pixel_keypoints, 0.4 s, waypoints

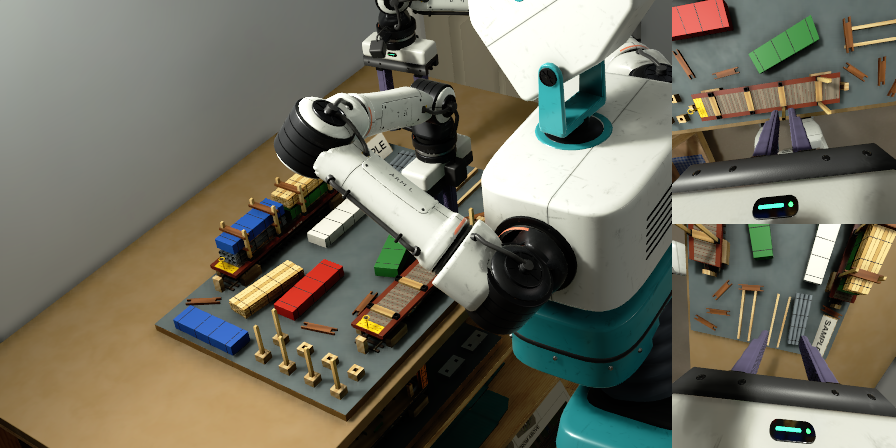R 134 -191 2031, 15 80 58, -83 -22 51, 59. L 180 22 1799, 15 80 59, 61 -54 58, 18. Base. Camera 1203, -15 -80 -58

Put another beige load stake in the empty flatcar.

L597412491610493492597512492
